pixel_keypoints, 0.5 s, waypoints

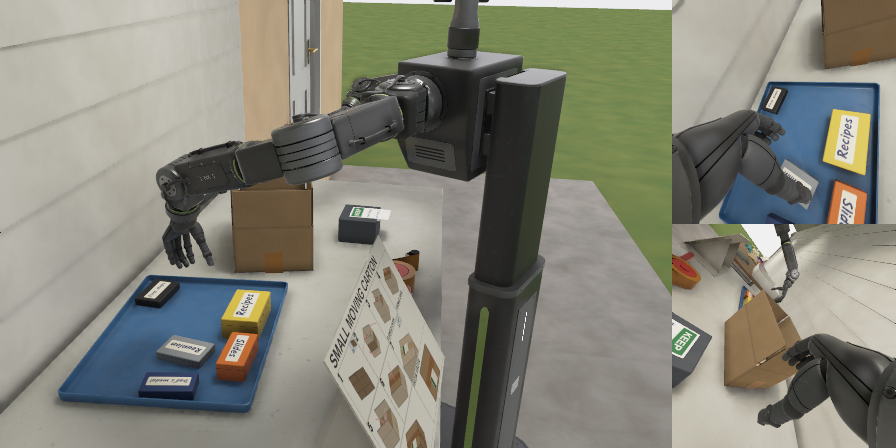R -4 -252 1848, -33 92 19, -47 1 -88, 70, tips 13 -2 104, 17 80 105, 4 81 105, -10 82 102, -23 82 89. L -277 74 1216, 32 92 24, 64 -3 -77, 75, tips 13 4 104, 18 -83 105, 3 -83 105, -11 -84 102, -23 -82 89. Base. Camera 746, 1 -92 -40

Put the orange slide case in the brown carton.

R511321500505379502490374498t500500500m500500500r499501500l500501500 L368587435418653477373666442t500500500i500499500m500500500r500500499l500499499 B500500500
